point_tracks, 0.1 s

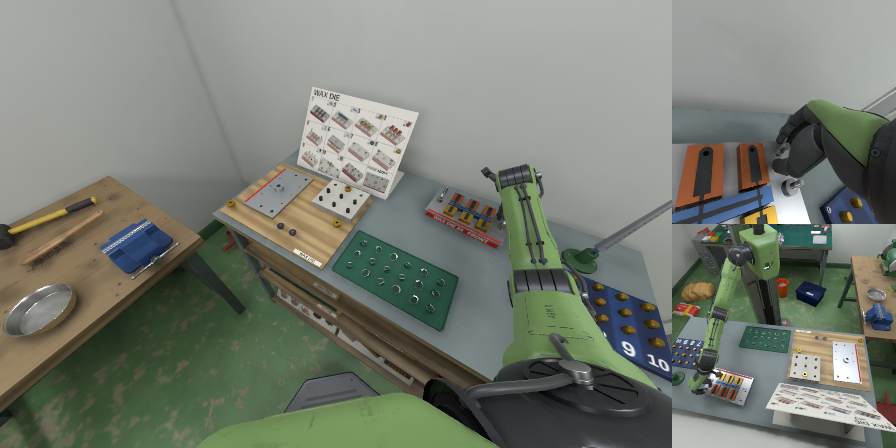R 553 -29 727, 8 61 79, 95 -28 12, 23, tips 15 26 124, 24 65 125, 6 65 125, -10 40 66. Base. Camera 587, 0 -64 -77
0: (527.2, 187.0, 0.632)
1: (499.4, 216.0, 0.725)
2: (511.0, 212.3, 0.730)
3: (0.015, 0.026, 0.124)
4: (0.024, 0.065, 0.125)
5: (0.006, 0.065, 0.125)
6: (-0.010, 0.040, 0.066)
base: (0.000, 0.000, 0.000)

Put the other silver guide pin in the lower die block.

0: (529.6, 184.1, 0.625)
1: (501.1, 213.9, 0.717)
2: (513.2, 210.0, 0.722)
5: (0.007, 0.065, 0.125)
base: (0.000, 0.000, -0.001)
